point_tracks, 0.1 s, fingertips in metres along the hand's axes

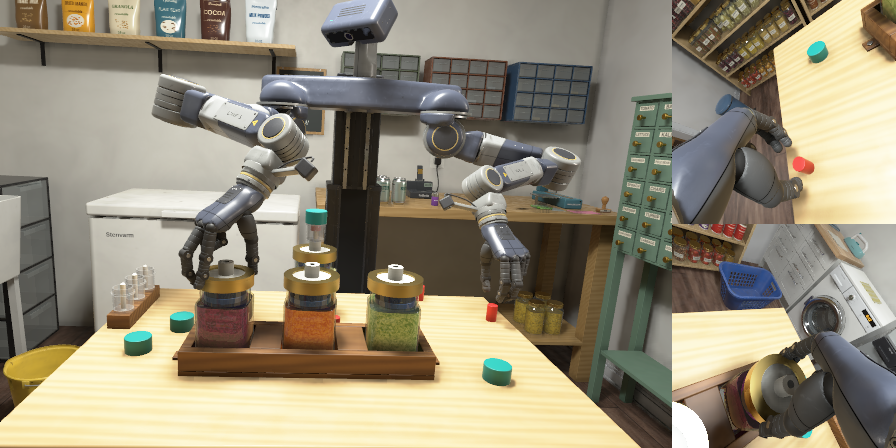R -173 77 714, -5 98 19, -75 9 -66, 82, tips 14 -2 125, 25 96 127, 6 94 125, -10 42 57, -22 42 52. L 329 138 945, -6 98 20, -28 -21 94, 40, tips 15 -19 124, 23 -74 126, 6 -75 125, -10 -40 66, -21 -39 59. Base. Camera 1187, 5 -98 -19
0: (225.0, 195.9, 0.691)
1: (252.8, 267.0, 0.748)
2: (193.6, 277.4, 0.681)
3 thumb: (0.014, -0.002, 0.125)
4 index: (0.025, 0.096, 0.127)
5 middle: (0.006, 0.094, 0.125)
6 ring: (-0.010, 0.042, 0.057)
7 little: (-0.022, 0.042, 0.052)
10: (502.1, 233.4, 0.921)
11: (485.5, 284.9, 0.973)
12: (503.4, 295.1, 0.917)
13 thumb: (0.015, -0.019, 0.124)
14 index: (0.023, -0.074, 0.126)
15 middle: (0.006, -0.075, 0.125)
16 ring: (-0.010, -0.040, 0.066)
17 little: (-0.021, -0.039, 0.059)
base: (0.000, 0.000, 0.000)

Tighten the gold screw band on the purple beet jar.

0: (224.5, 196.9, 0.691)
1: (251.3, 269.9, 0.735)
2: (196.9, 275.6, 0.696)
3 thumb: (0.021, 0.068, 0.105)
4 index: (0.021, 0.064, 0.128)
5 middle: (0.005, 0.059, 0.117)
6 ring: (-0.010, 0.043, 0.056)
7 little: (-0.022, 0.041, 0.051)
10: (501.9, 233.3, 0.921)
11: (485.3, 284.8, 0.973)
12: (503.2, 294.9, 0.917)
16 ring: (-0.010, -0.040, 0.065)
